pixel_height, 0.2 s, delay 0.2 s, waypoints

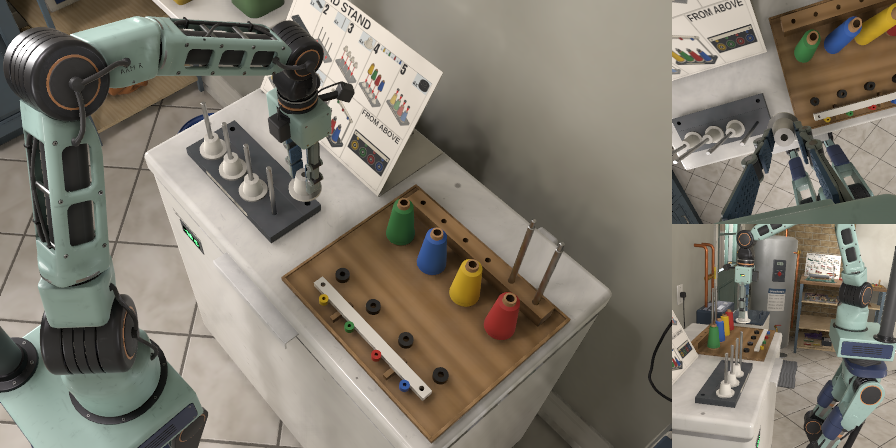R -61 986 803, 1 100 -1, 63 -2 -78, 35. Base. Camera 1209, 0 82 58, 100 1 0

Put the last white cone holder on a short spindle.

R271148233501500501492 B500500500
